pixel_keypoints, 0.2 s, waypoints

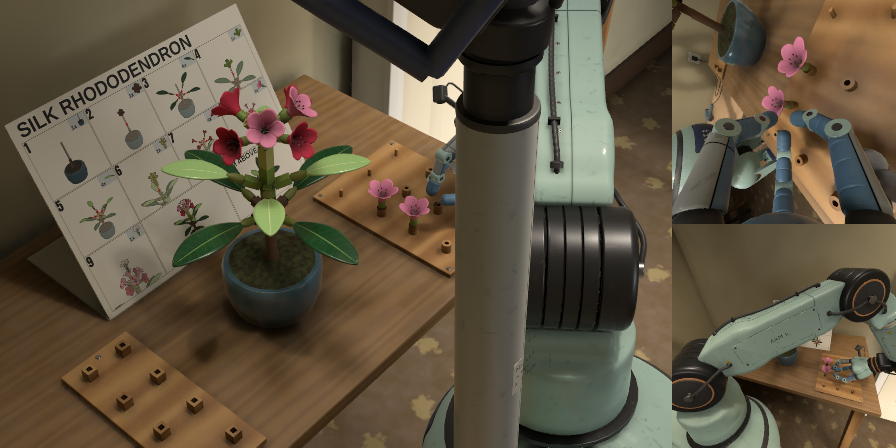R 155 -51 1481, -62 79 3, 47 34 81, 17, tips 0 -17 147, 15 8 147, -14 8 146. Base. Camera 1016, 0 -75 -66

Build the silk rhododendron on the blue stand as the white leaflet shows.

R648360500592446499602460501t500500500i500500500m500500500
